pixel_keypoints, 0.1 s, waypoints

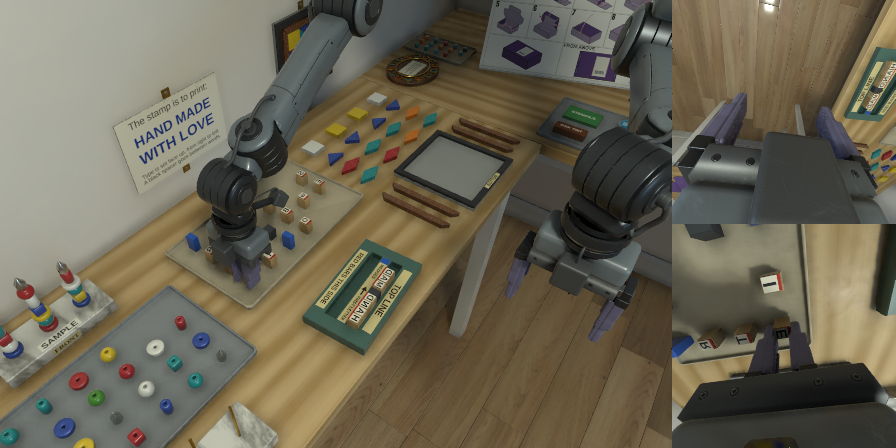R -157 91 881, 1 70 71, 81 41 -41, 19. L 268 100 615, 1 70 71, -80 -43 43, 94. Base. Camera 725, -1 -70 -71

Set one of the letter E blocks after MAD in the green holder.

R403482472405553471421563477 L750520499 B499500500
